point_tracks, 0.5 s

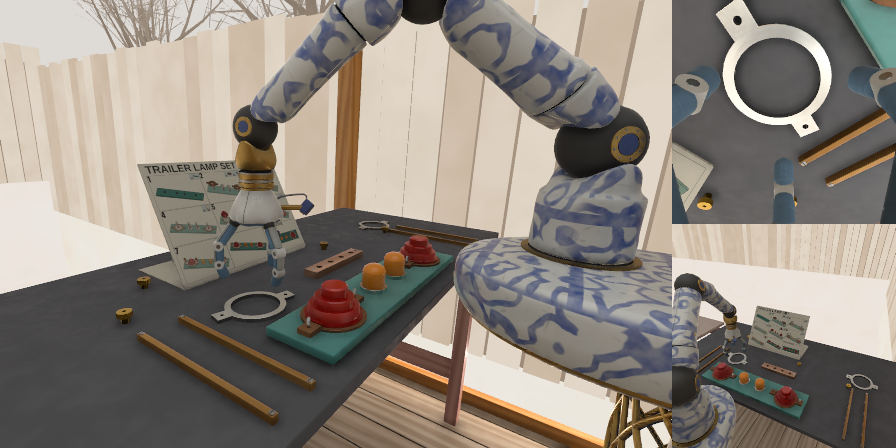R -143 83 657, -3 97 23, -28 21 -94, 99, tips 0 -58 147, 50 29 147, -50 29 147. Base. Camera 319, 3 -97 -23
0: (255.8, 203.7, 0.630)
1: (271.2, 258.3, 0.713)
2: (239.8, 279.8, 0.601)
3: (0.000, -0.058, 0.147)
4: (0.050, 0.029, 0.147)
5: (-0.050, 0.029, 0.147)
base: (0.000, 0.000, 0.000)

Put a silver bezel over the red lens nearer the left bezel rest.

0: (254.8, 210.6, 0.637)
1: (270.2, 263.8, 0.720)
2: (238.5, 286.2, 0.608)
5: (-0.051, 0.029, 0.147)
